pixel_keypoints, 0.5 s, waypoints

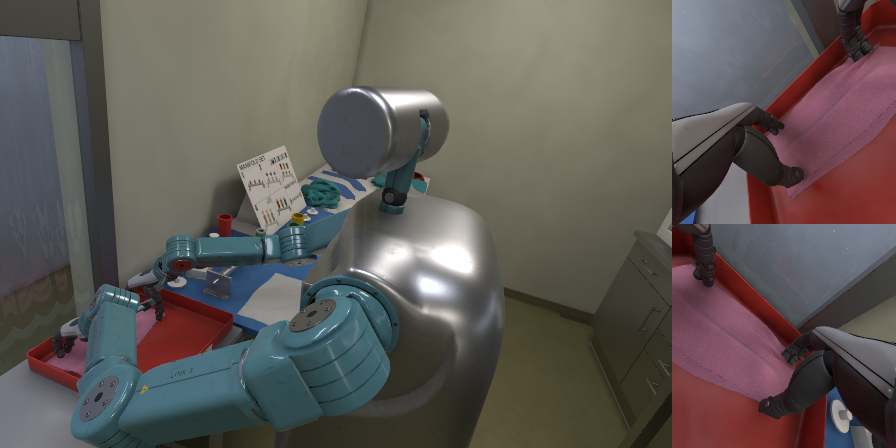R -493 224 1005, -14 90 41, -94 -25 23, 70, tips 15 5 125, 21 89 126, 4 89 125. L -541 292 843, -18 89 41, 93 28 -22, 74, tips 14 -16 125, 21 -105 124, 4 -104 126. Base. Camera 724, 17 -89 -41

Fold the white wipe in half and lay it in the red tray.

R307558490326627489294610491t500500500i500500500m500500500 L245622488266700489234679488t501499500i500500500m500499500 B500500500
